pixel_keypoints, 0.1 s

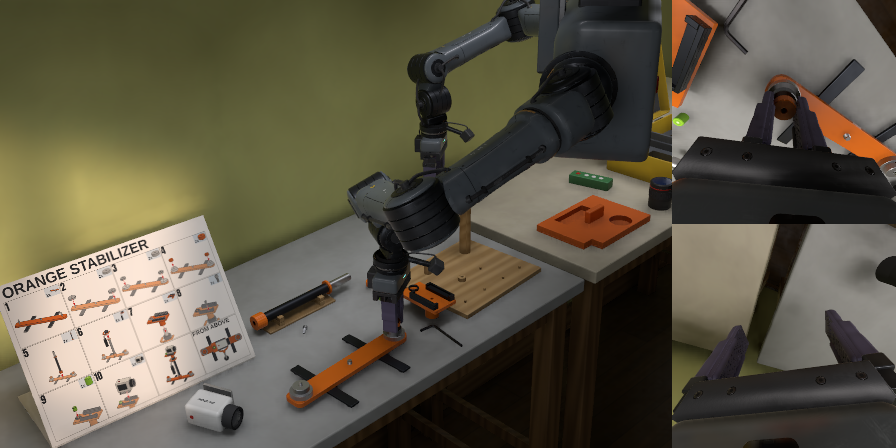R 247 -110 2252, 6 89 46, -30 45 -84, 94. L 114 194 1791, 6 89 46, -36 44 -82, 25. Base. Camera 1049, -6 -89 -46

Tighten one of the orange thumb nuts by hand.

L554566500552646507559640493 B500500500
